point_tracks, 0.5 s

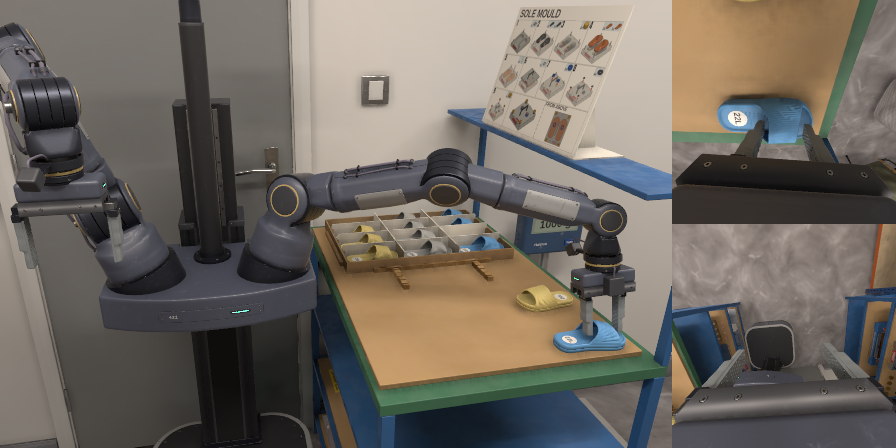R -388 47 808, 0 93 36, -98 7 -17, 110. L 538 207 1095, 8 98 17, 98 -11 14, 54. Base. Camera 642, 0 -93 -36
0: (59.3, 177.3, 0.764)
1: (120.3, 251.5, 0.819)
2: (27.3, 258.3, 0.797)
10: (601.6, 267.9, 1.074)
11: (618.1, 323.1, 1.100)
12: (584.6, 327.9, 1.089)
base: (0.000, 0.000, 0.000)

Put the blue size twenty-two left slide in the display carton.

0: (59.2, 177.3, 0.764)
1: (120.2, 251.5, 0.818)
2: (27.2, 258.4, 0.797)
10: (603.4, 269.9, 1.077)
11: (612.2, 326.4, 1.100)
12: (589.6, 328.9, 1.092)
